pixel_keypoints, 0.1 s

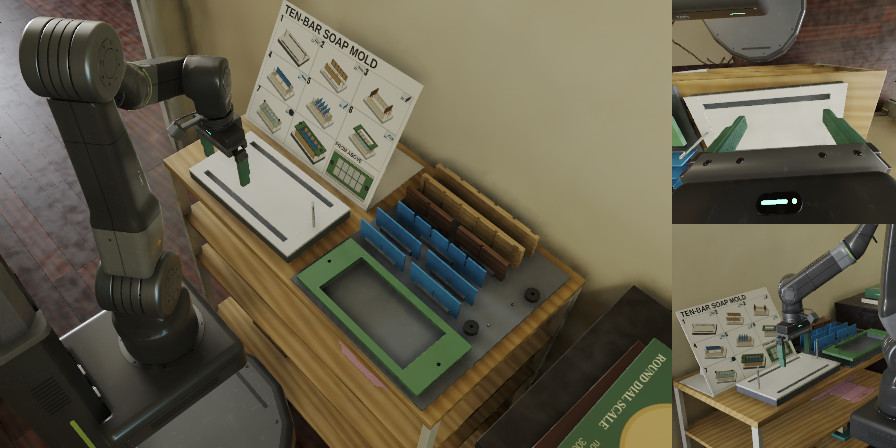R -227 -123 1365, 1 63 77, -69 -55 47, 110. Base. Camera 1824, 0 -63 -78

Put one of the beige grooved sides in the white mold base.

R401349497425430503395402488 B500500500
